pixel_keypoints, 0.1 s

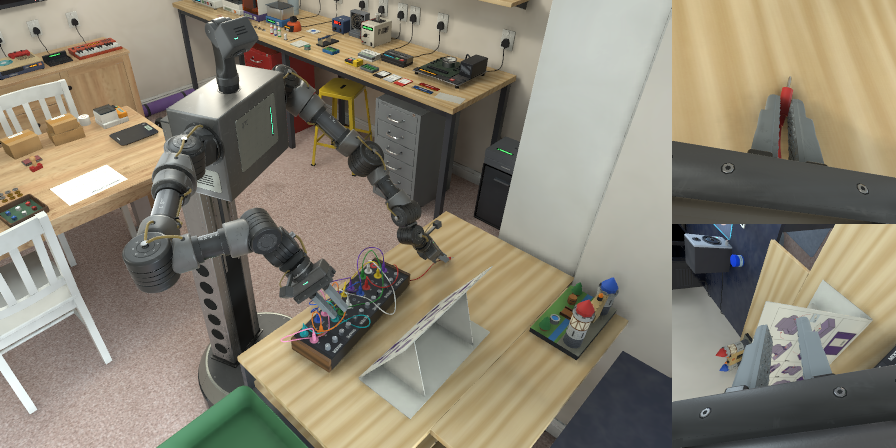R 4 205 1246, 65 73 20, -74 55 39, 25. L 402 124 1926, 69 42 60, 31 57 -76, 10. Base. Camera 2115, -2 -79 -62

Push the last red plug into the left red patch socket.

R468572500 L588519491606542494604538490
